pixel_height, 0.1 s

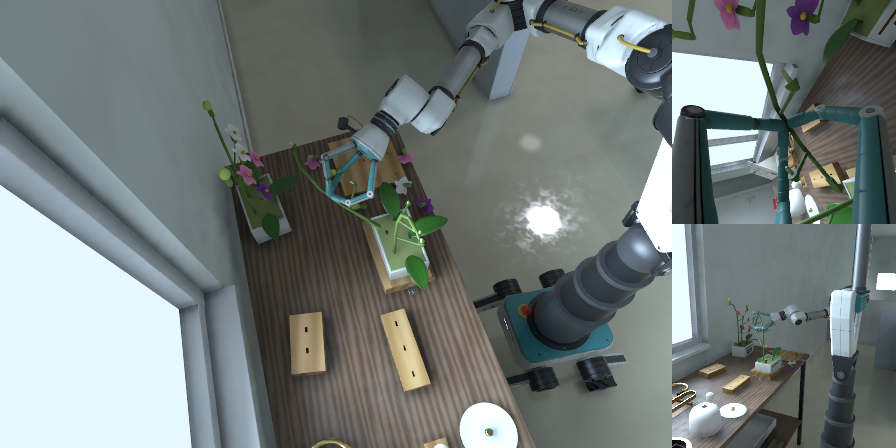R -114 829 489, -65 36 -67, 52 85 -5, 2, tips 0 -5 166, 11 6 167, -6 2 167. Base. Camera 1079, -9 88 47, 99 10 0

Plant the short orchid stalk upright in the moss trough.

R334200256502493522498t500504498i492496496m507497496 B500500500
